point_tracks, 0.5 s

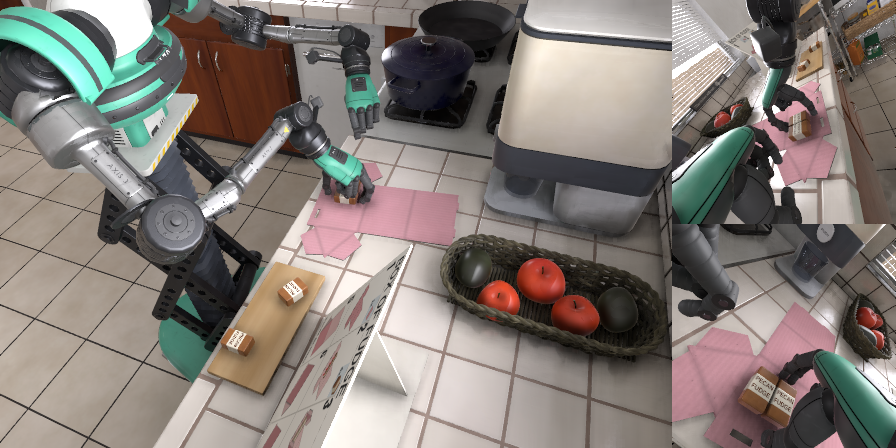R 22 -70 1031, 1 66 75, 97 18 -17, 66, tips 15 6 125, 24 87 126, 6 88 125, -10 40 65, -22 40 58. L 50 -213 1101, 8 80 60, -6 -59 80, 18, tips 17 -24 106, 17 -70 108, 6 -43 74, -10 -40 66, -21 -39 60. Base. Camera 723, -8 -68 -72
0: (345.4, 150.5, 0.941)
1: (326.4, 188.9, 1.038)
2: (363.5, 195.4, 1.024)
3: (0.015, 0.006, 0.125)
4: (0.024, 0.087, 0.126)
5: (0.006, 0.088, 0.125)
6: (-0.010, 0.040, 0.065)
7: (-0.022, 0.040, 0.058)
10: (352.7, 85.8, 1.029)
11: (354.9, 131.1, 1.116)
12: (356.4, 138.0, 1.086)
13: (0.017, -0.024, 0.106)
14: (0.017, -0.070, 0.108)
15: (0.006, -0.043, 0.074)
16: (-0.010, -0.040, 0.066)
17: (-0.021, -0.039, 0.060)
base: (0.000, 0.000, 0.000)

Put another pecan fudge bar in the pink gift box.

0: (345.6, 127.3, 0.909)
1: (323.7, 169.1, 1.005)
2: (365.0, 175.6, 0.992)
3: (0.015, 0.003, 0.125)
4: (0.024, 0.090, 0.126)
5: (0.007, 0.092, 0.125)
6: (-0.010, 0.040, 0.066)
7: (-0.022, 0.039, 0.059)
10: (352.6, 85.8, 1.029)
11: (354.8, 131.0, 1.116)
12: (356.4, 138.0, 1.085)
15: (0.006, -0.043, 0.075)
16: (-0.009, -0.040, 0.066)
